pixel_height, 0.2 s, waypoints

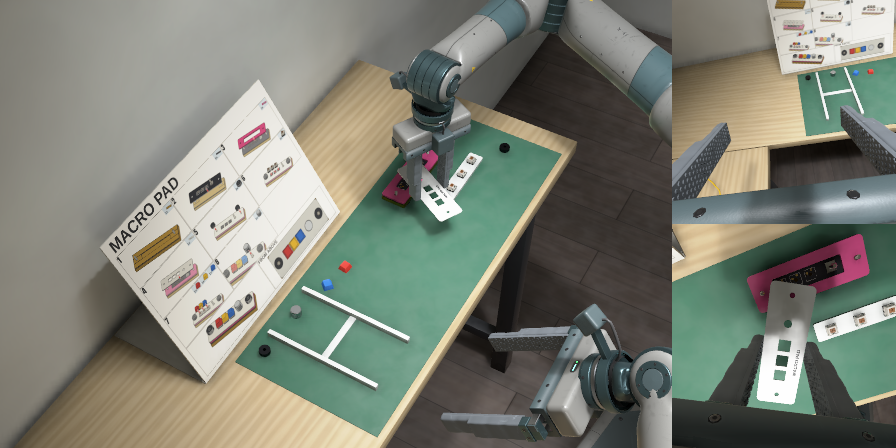R 110 1352 1222, 0 100 0, 87 0 49, 48. L 131 1103 666, -72 58 37, 50 7 86, 128. Base. Camera 1423, -3 76 64, 100 4 0

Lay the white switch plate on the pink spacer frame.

R429175064500561500494 L477380320500500500500 B500500500
